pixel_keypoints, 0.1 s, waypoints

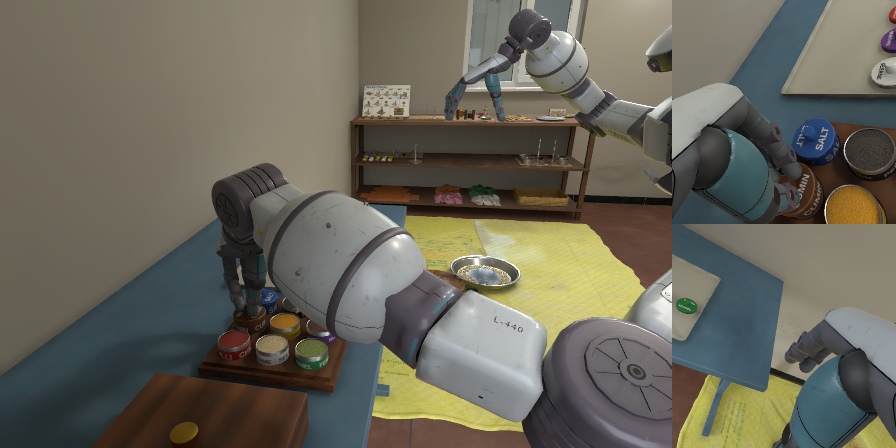R 400 -314 1240, 2 94 35, -91 -12 39, 119, tips 21 -14 152, 30 130 154, 6 130 155. L -154 138 757, 2 94 35, 55 28 -79, 4, tips 21 -44 153, 34 -68 155, 9 -69 155. Base. Camera 1265, -2 -94 -35

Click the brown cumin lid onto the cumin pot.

R641271500 L406521501415618503411612497t501490497i499505498m500505498 B500500500
